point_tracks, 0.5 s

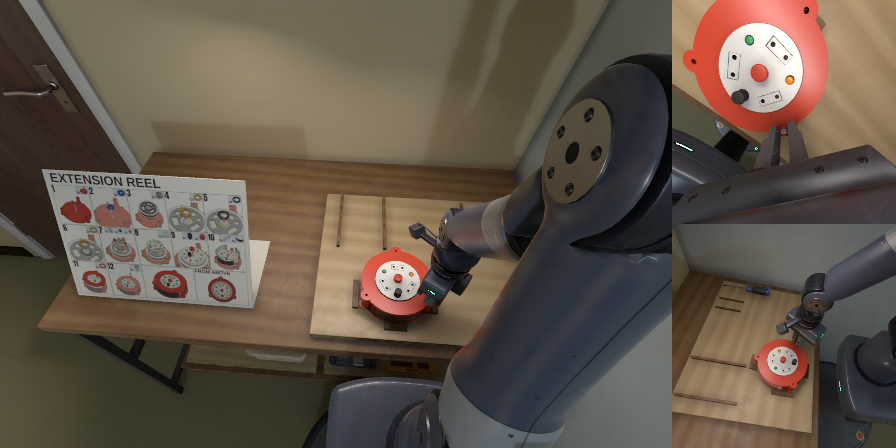R 202 150 681, -1 62 79, 61 -62 49, 14. Base. Camera 1511, 0 -62 -78
0: (446.9, 265.1, 0.586)
1: (427.2, 300.4, 0.672)
2: (434.6, 288.7, 0.689)
base: (0.000, 0.000, 0.000)

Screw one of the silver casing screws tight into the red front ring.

0: (446.6, 265.2, 0.587)
1: (436.1, 301.8, 0.671)
2: (426.3, 288.5, 0.690)
